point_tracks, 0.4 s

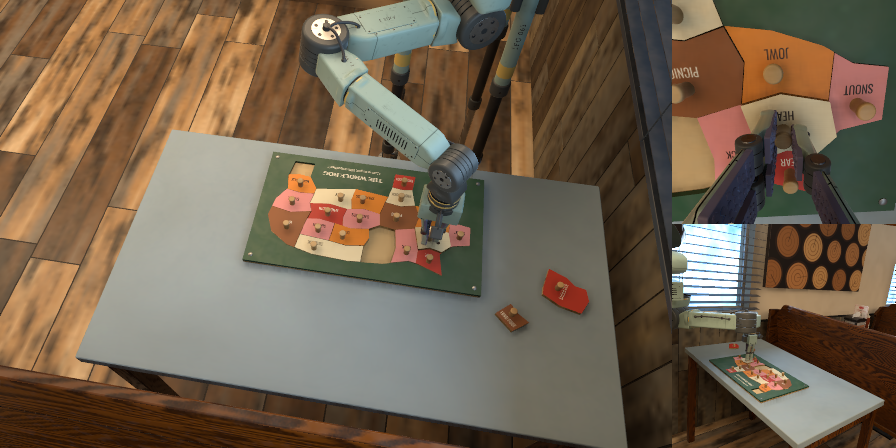R 213 23 1181, -1 51 86, 97 21 -12, 12. Base. Camera 1069, 0 -51 -86
0: (440.0, 204.1, 1.078)
1: (423.4, 231.6, 1.183)
2: (437.6, 234.6, 1.180)
base: (0.000, 0.000, 0.000)

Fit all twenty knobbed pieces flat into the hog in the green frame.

0: (439.4, 205.8, 1.084)
1: (424.0, 233.2, 1.189)
2: (436.1, 235.8, 1.185)
